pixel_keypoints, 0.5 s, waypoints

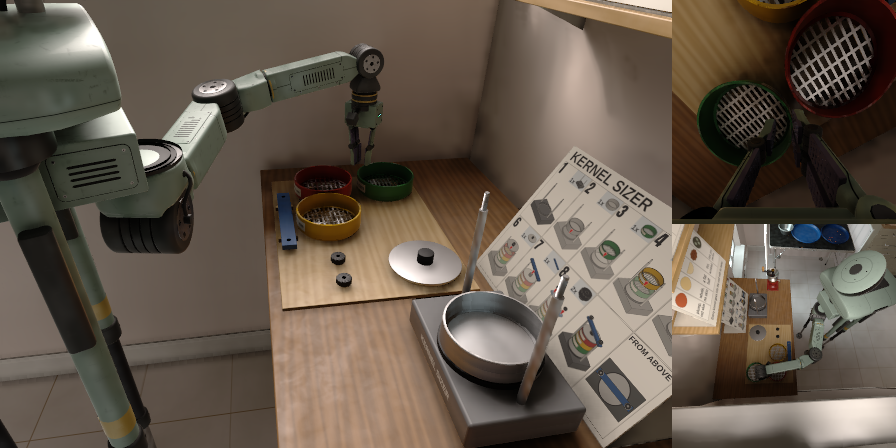R 68 -176 1200, -1 85 53, -90 -24 37, 20. Base. Camera 593, 1 -84 -54

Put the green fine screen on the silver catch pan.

R526330519531396519517393519 B500500500
